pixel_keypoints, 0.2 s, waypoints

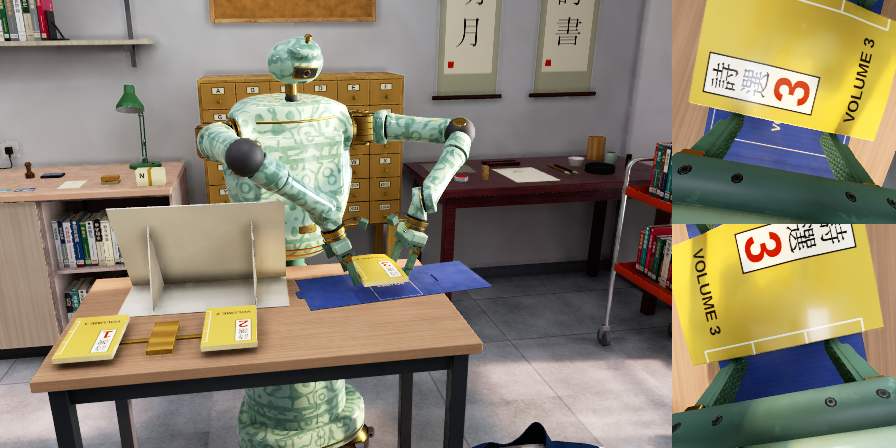R 42 140 1620, 34 86 38, 27 30 -92, 91. L 184 125 1654, -32 93 20, -26 -29 92, 91. Base. Camera 672, -1 -95 -30

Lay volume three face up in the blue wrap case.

R499519502509562500519581505 L576506501555553498568572503 B500500500
